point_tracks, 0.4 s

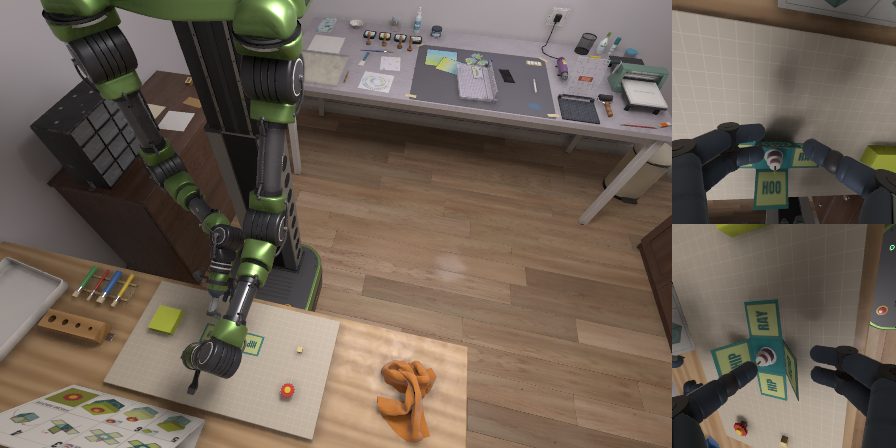R -348 263 1105, -8 83 55, 21 -53 82, 50, tips 0 -34 134, 12 33 135, -12 33 135. L -351 395 1009, -8 48 87, -97 -23 3, 34, tips 0 26 130, 12 -26 131, -12 -25 131. Base. Camera 1940, 0 -59 -81
0: (218.6, 279.1, 1.039)
1: (217.1, 316.3, 1.077)
2: (227.7, 299.9, 1.134)
3: (0.000, -0.034, 0.134)
4: (0.012, 0.033, 0.135)
5: (-0.012, 0.033, 0.135)
10: (200.3, 356.4, 0.904)
11: (201.5, 360.5, 1.009)
12: (220.0, 365.2, 1.008)
13: (0.000, 0.026, 0.130)
14: (0.012, -0.026, 0.131)
15: (-0.012, -0.025, 0.131)
base: (0.000, 0.000, 0.000)

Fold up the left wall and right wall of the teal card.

0: (185.4, 300.2, 1.022)
1: (188.7, 332.9, 1.079)
2: (201.1, 311.5, 1.132)
3: (0.000, -0.037, 0.134)
4: (0.012, 0.036, 0.136)
5: (-0.012, 0.036, 0.136)
10: (242.0, 345.0, 0.949)
11: (238.9, 353.5, 1.049)
12: (253.8, 357.7, 1.048)
13: (0.000, 0.021, 0.129)
14: (0.012, -0.021, 0.130)
15: (-0.012, -0.021, 0.130)
